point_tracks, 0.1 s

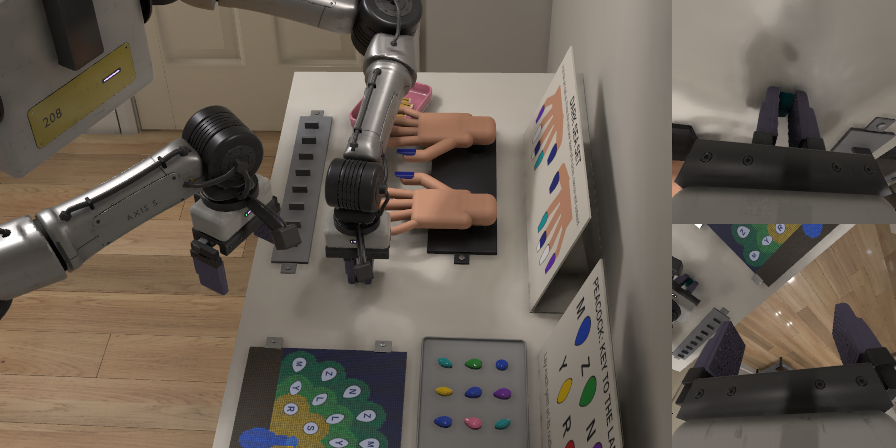R -119 39 1392, 6 74 67, -58 57 -58, 94. L 38 72 1733, 6 74 67, -99 -2 12, 14. Base. Camera 1232, -6 -74 -67
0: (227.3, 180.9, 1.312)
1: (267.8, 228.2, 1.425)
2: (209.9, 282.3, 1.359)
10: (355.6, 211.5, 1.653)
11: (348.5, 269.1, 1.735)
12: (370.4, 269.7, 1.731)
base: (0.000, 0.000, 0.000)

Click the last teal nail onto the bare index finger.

0: (227.3, 180.8, 1.312)
1: (267.8, 228.1, 1.425)
2: (209.8, 282.2, 1.359)
10: (355.6, 209.0, 1.650)
11: (353.0, 267.1, 1.731)
12: (366.1, 267.4, 1.729)
